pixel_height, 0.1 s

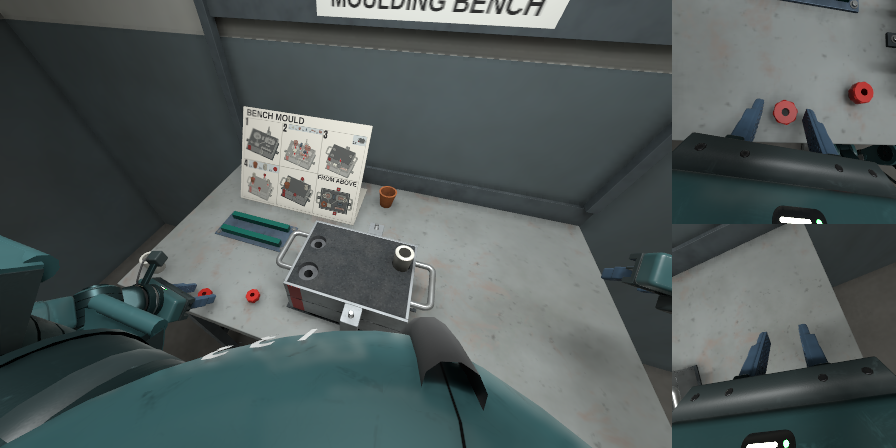R 502 370 203, 27 82 51, 89 -1 -46, 40. L -333 552 268, 25 82 52, 89 1 -45, 54. Base. Camera 582, 0 74 67, 100 0 0

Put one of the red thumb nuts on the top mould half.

R629279213 L200293029500500500500 B500500500
